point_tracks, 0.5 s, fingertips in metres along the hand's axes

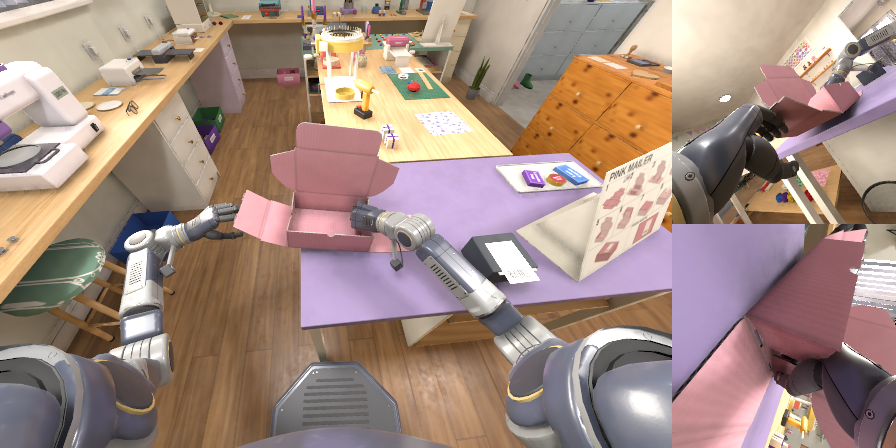R 89 -23 725, 11 -25 96, -99 -4 11, 0, tips 15 37 124, 21 52 125, 4 50 125, -12 49 121, -27 49 109. L -279 8 666, 72 9 69, -53 71 47, 48, tips 15 -15 124, 21 -78 125, 4 -78 125, -13 -80 122, -28 -81 109. Base. Head -2 51. Camera 1375, 0 -62 -78
0: (362.8, 225.4, 0.609)
1: (365.7, 216.0, 0.724)
2: (359.5, 215.7, 0.726)
3 thumb: (0.015, 0.037, 0.124)
4 index: (0.021, 0.052, 0.125)
5 middle: (0.004, 0.050, 0.125)
6 ring: (-0.012, 0.049, 0.121)
7 little: (-0.027, 0.049, 0.109)
10: (194.8, 222.2, 0.584)
11: (237.5, 233.6, 0.682)
12: (245.1, 217.6, 0.650)
13 thumb: (0.015, -0.015, 0.124)
14 index: (0.021, -0.078, 0.125)
15 middle: (0.004, -0.078, 0.125)
16 ring: (-0.013, -0.080, 0.122)
17 little: (-0.028, -0.081, 0.109)
base: (0.000, 0.000, 0.000)
head: (-0.027, 0.896)

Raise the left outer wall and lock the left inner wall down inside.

0: (362.4, 228.0, 0.618)
1: (365.4, 217.4, 0.731)
2: (359.2, 217.2, 0.733)
3 thumb: (0.017, 0.047, 0.121)
4 index: (0.020, 0.047, 0.123)
5 middle: (0.004, 0.048, 0.124)
6 ring: (-0.012, 0.048, 0.121)
10: (207.6, 204.4, 0.561)
11: (251.4, 219.7, 0.653)
12: (259.8, 204.4, 0.614)
15 middle: (0.004, -0.079, 0.125)
